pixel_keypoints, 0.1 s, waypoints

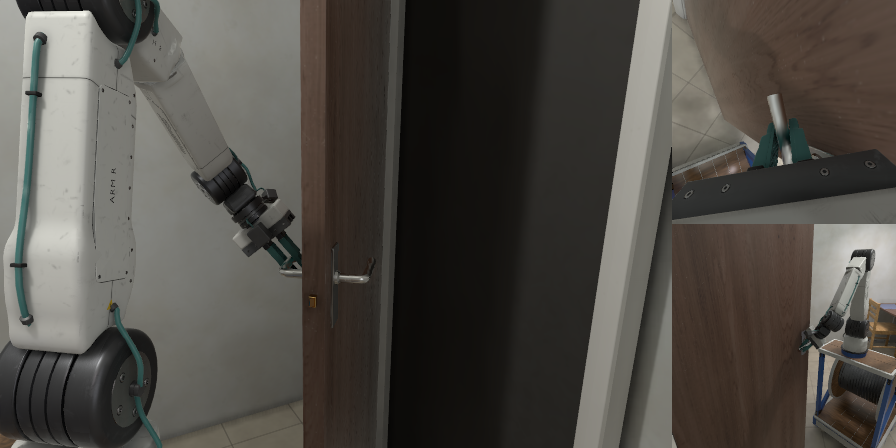R -76 80 985, 64 75 18, 76 -57 -31, 16. Camera 1337, 1 -97 -25

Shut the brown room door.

R435494493470569494481557497
